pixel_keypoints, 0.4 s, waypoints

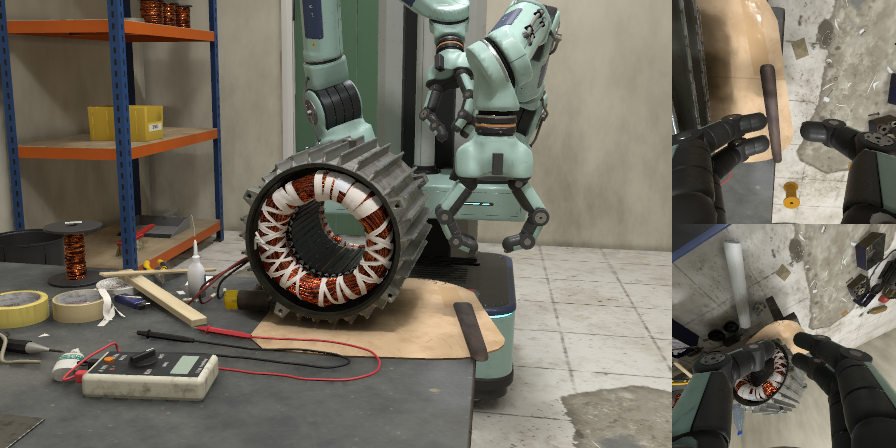R 235 -195 1505, -4 93 -37, 75 -22 -62, 22, tips 0 -23 177, 15 21 178, -15 21 178. L 234 40 1130, -1 98 21, 100 2 -7, 37, tips 0 31 158, 15 -29 160, -15 -29 160. Camera 390, 0 -98 -21

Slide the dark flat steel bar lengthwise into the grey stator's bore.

R612320507603400509622391506t500500500i500500500m500500500 L649484508666599507625597508t500500500i500500500m500500500
